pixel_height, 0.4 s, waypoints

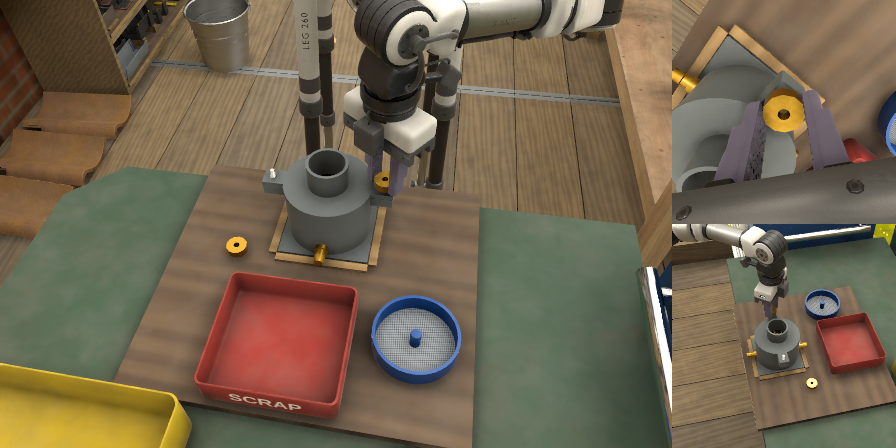R 50 536 525, 0 100 0, 69 0 -73, 28. Camera 665, -2 77 64, 100 3 0

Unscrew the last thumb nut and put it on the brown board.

R384177129500412500490
